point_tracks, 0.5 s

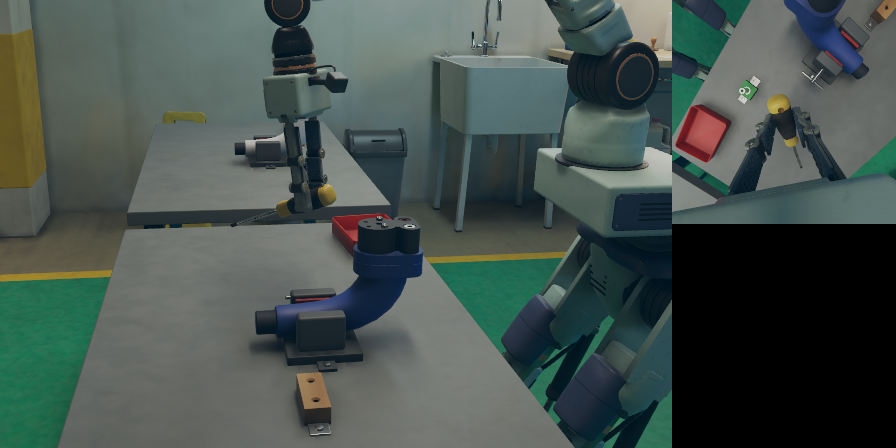R -40 -46 1168, 11 96 25, -47 27 -84, 32. Base. Camera 476, 2 -95 -30
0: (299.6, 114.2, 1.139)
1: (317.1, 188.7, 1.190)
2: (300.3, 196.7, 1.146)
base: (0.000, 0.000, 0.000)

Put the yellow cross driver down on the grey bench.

0: (309.7, 175.8, 1.187)
1: (298.8, 243.2, 1.241)
2: (293.6, 247.1, 1.223)
